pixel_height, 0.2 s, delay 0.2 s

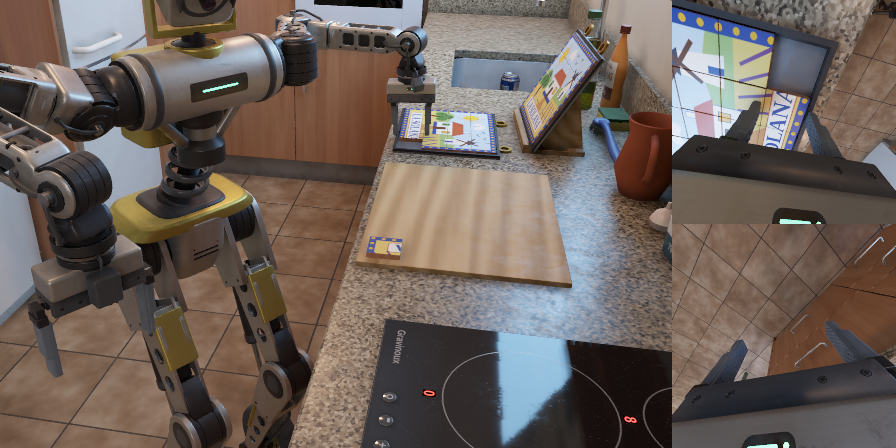R -275 512 654, 0 100 0, 72 0 69, 110. L 188 559 1542, 6 100 -2, -98 6 16, 63. Base. Camera 584, 1 47 88, 100 -1 0

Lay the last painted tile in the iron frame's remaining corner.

L411127030500500500504
